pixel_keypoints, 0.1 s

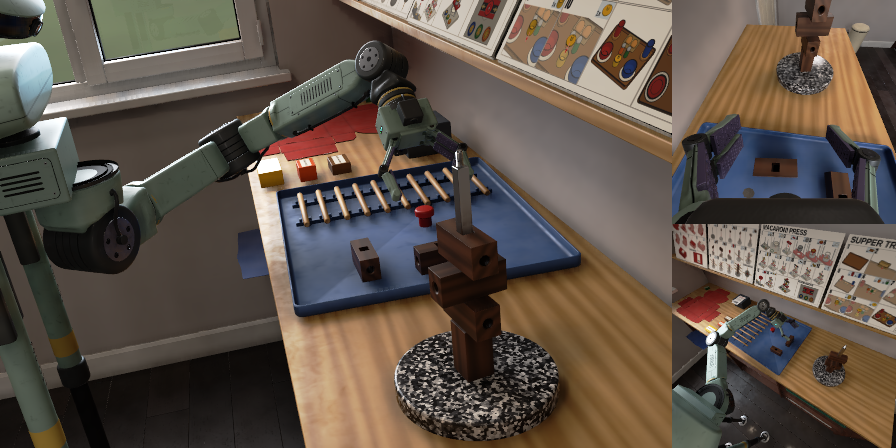R 147 -58 1116, 29 85 -44, -96 22 -19, 102. Base. Camera 564, -13 -91 -39

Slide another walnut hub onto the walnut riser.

R572377539630457542559480544 B500500500
